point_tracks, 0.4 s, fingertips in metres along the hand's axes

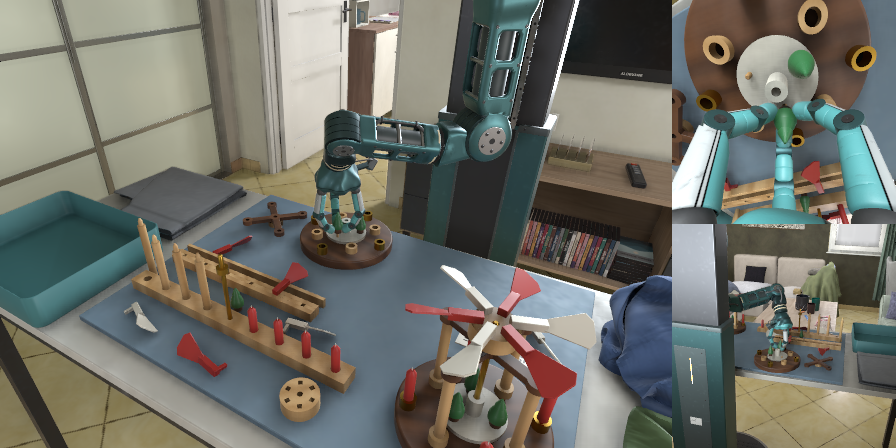R 2 1 951, -1 85 53, 12 52 -84, 18, tips 0 -17 152, 16 9 152, -14 8 152. Base. Camera 566, 1 -86 -52
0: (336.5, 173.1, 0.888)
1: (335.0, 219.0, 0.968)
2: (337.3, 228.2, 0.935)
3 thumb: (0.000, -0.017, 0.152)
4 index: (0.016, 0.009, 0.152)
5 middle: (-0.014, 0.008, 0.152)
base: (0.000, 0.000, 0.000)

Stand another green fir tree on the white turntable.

0: (336.4, 176.1, 0.891)
1: (335.3, 223.3, 0.964)
2: (336.7, 229.0, 0.945)
3 thumb: (0.000, -0.005, 0.147)
4 index: (0.002, 0.000, 0.144)
5 middle: (0.002, -0.001, 0.143)
